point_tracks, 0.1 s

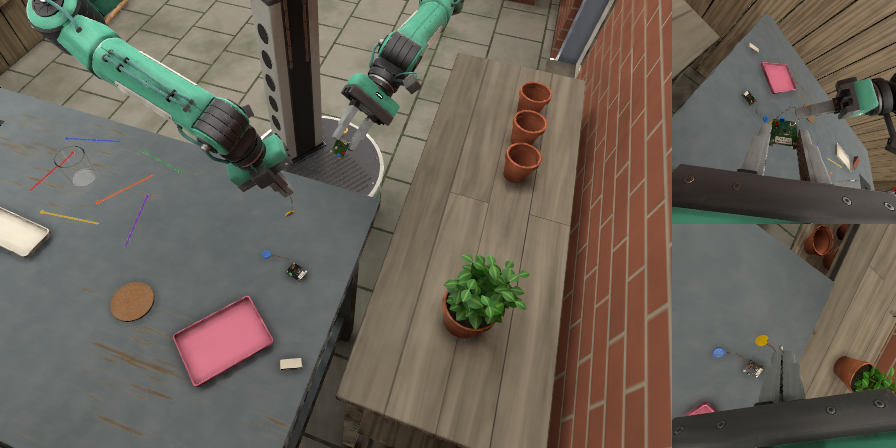R -102 -70 918, 42 44 80, 87 -46 -21, 1. L 19 -172 924, -54 84 -4, -74 -49 -47, 29. Camera 902, 0 -55 -84
0: (250.8, 155.2, 0.823)
1: (280.2, 190.6, 0.920)
2: (288.9, 185.7, 0.916)
10: (376.1, 89.3, 0.928)
11: (335.6, 131.4, 0.913)
12: (353.1, 145.3, 0.936)

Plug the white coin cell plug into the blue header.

0: (253.2, 156.5, 0.818)
1: (285.2, 191.3, 0.914)
2: (295.1, 186.7, 0.906)
10: (369.7, 95.8, 0.921)
11: (331.9, 139.8, 0.902)
12: (345.3, 150.8, 0.923)
